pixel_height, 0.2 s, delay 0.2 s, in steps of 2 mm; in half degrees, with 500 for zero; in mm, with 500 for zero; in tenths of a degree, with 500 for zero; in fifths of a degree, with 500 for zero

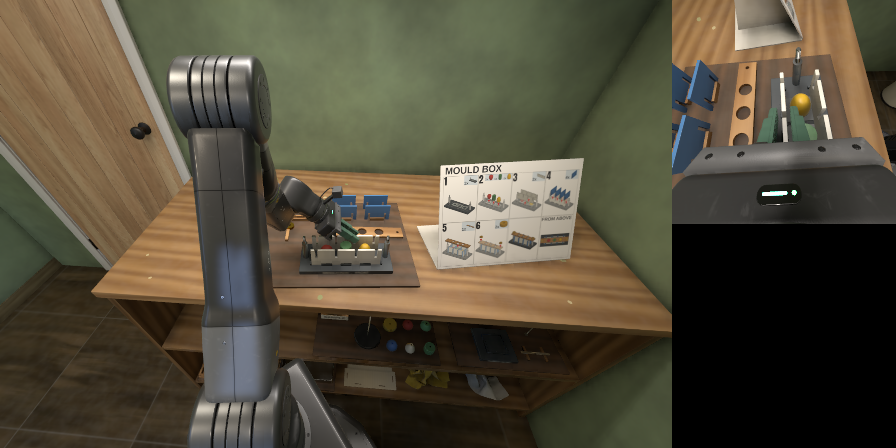R 52 554 565, 74 67 0, 1 -1 -100, 17. Base. Head -34 42. Camera 1489, 0 67 74, 100 0 0

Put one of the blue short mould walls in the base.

R355222486500500513500 B500500500
